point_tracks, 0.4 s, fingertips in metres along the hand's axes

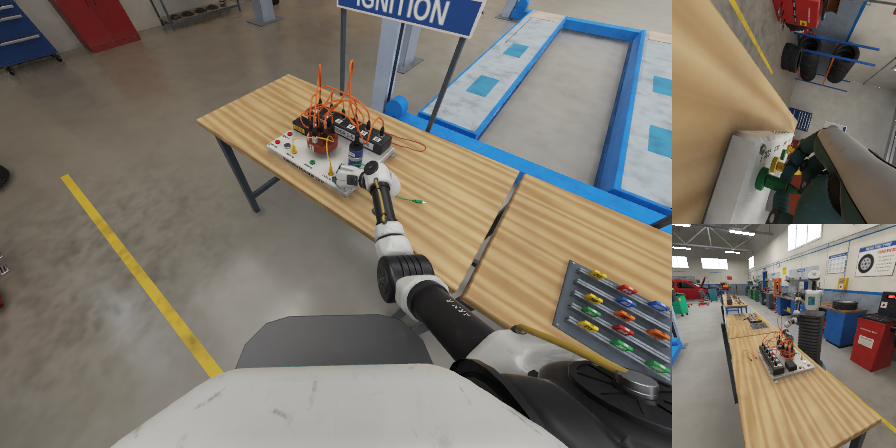R 31 -187 851, -8 -46 88, -100 8 -5, 2, tips 19 34 106, 19 57 108, 6 45 63, -10 43 56, -22 42 51. Base. Head -1 55. Camera 664, 0 -55 -83
0: (347.4, 183.4, 0.745)
1: (346.1, 173.6, 0.852)
2: (340.4, 174.0, 0.851)
3 thumb: (0.019, 0.034, 0.106)
4 index: (0.019, 0.057, 0.108)
5 middle: (0.006, 0.045, 0.063)
6 ring: (-0.010, 0.043, 0.056)
7 little: (-0.022, 0.042, 0.051)
base: (0.000, 0.000, 0.000)
head: (-0.022, 0.961)

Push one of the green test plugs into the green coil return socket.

0: (347.5, 183.5, 0.744)
1: (348.1, 173.5, 0.851)
2: (338.5, 174.2, 0.849)
3 thumb: (0.018, 0.024, 0.107)
4 index: (0.017, 0.069, 0.107)
5 middle: (0.006, 0.044, 0.068)
6 ring: (-0.010, 0.042, 0.060)
7 little: (-0.022, 0.041, 0.053)
